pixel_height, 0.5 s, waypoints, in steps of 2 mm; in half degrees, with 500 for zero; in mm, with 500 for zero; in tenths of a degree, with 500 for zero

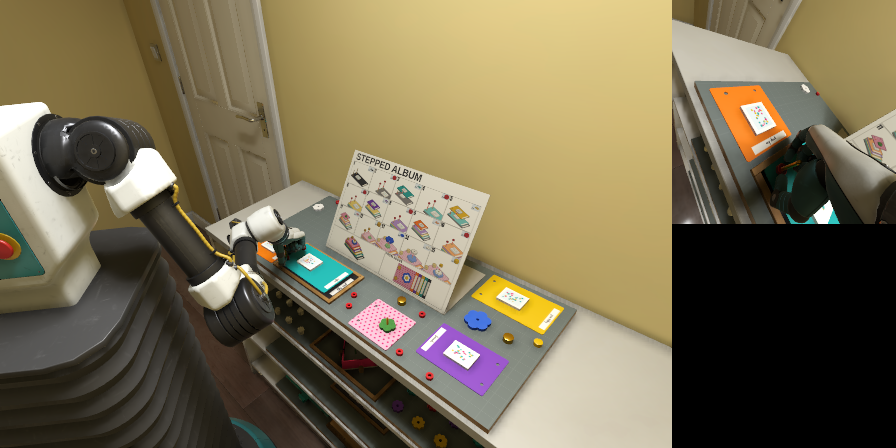R -200 729 926, 0 100 0, 28 0 96, 10, tips 18 29 106, 18 65 107, 7 44 71, -10 40 63, -21 39 56. Base. Camera 1558, -5 56 83, 100 8 0

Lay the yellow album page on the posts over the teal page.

R288241443501503502500t500500500i500500500m500500503r500500503l500500503 B500500500
